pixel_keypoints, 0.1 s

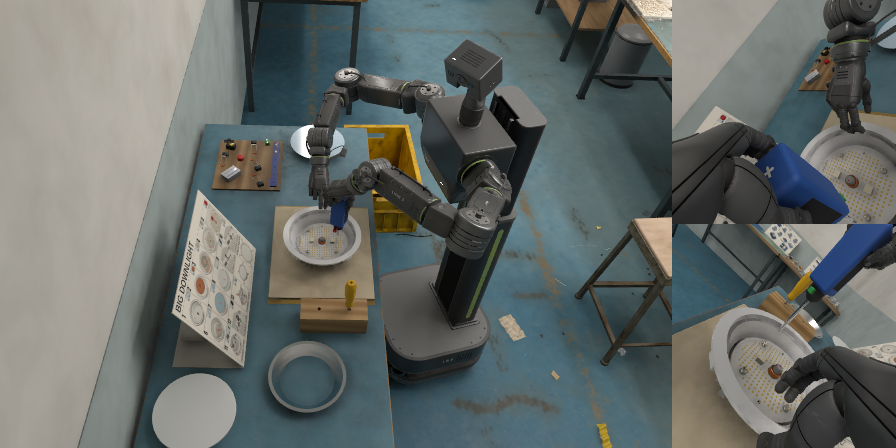R -42 -73 1840, -5 77 64, 3 64 -77, 38, tips 13 14 104, 20 65 105, 5 64 105, -8 34 55, -18 33 50. L 10 -54 1612, -5 68 73, 90 35 -27, 36, tips 12 -14 105, 20 -63 105, 5 -63 105, -9 -36 47, -18 -35 42. Base. Camera 1410, 5 -68 -74

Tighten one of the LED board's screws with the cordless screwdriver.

R487419500486456502486474498t500499500i500501500m500500500r500500500l500500500 L506426514509477514497469513t503464487i498518496m499518493r500500500l500500500 B500500500
